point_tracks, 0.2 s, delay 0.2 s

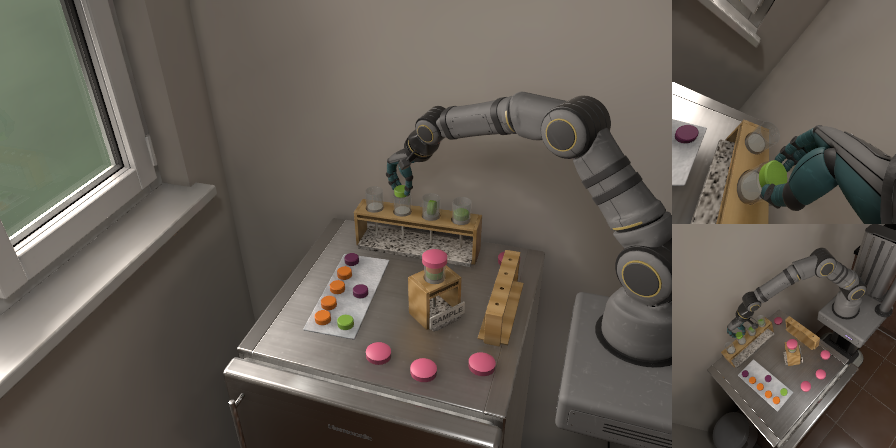R 151 -85 1450, 10 83 55, -56 -41 72, 28, tips 14 17 104, 18 58 106, 3 57 105. Base. Camera 906, -8 -83 -55
0: (397.8, 139.9, 1.384)
1: (406.5, 190.3, 1.433)
2: (393.3, 182.6, 1.467)
3: (0.014, 0.017, 0.104)
4: (0.018, 0.058, 0.106)
5: (0.003, 0.057, 0.105)
base: (0.000, 0.000, 0.000)

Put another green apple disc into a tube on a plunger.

0: (397.9, 142.6, 1.388)
1: (404.5, 191.6, 1.442)
2: (395.4, 186.2, 1.466)
3: (0.014, 0.025, 0.103)
4: (0.018, 0.053, 0.105)
5: (0.003, 0.055, 0.105)
